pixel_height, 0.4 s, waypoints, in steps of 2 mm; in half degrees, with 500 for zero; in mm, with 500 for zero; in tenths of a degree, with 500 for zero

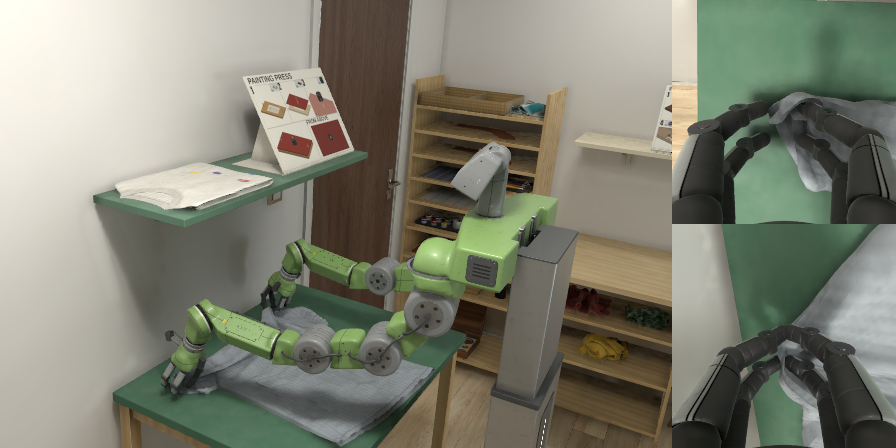R -172 1020 2026, -37 91 21, 79 42 -45, 0, tips 18 -2 147, 18 7 148, -18 6 148, -18 -8 148. L -380 1030 1555, -33 93 19, 50 0 87, 33, tips 19 26 146, 18 -24 146, -18 -22 146, -18 21 146. Base. Camera 1854, 2 33 94, 100 -5 0

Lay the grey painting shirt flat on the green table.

R270306417500500500501t500532477i500455463m500453461r500547462 L178383412500500500507t500502500i500495500m500494501r500506500 B500500500
